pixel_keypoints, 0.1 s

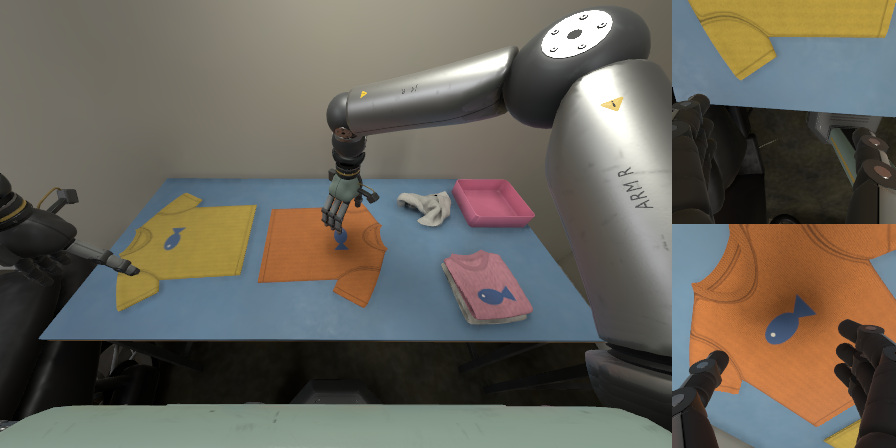R 28 -29 659, 0 66 75, -63 58 -51, 102, tips 0 -63 145, 23 57 147, 0 57 147, -23 57 147. L -477 88 436, 0 66 75, 100 0 0, 126, tips 0 76 145, 23 -74 147, 0 -74 147, -23 -74 147. Base. Head 0 49. Camera 602, 0 -66 -75

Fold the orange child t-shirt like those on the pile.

R517431534522463530505497531t500504499i500496500m500496500r500496500 L193507500 B500500500 E501500
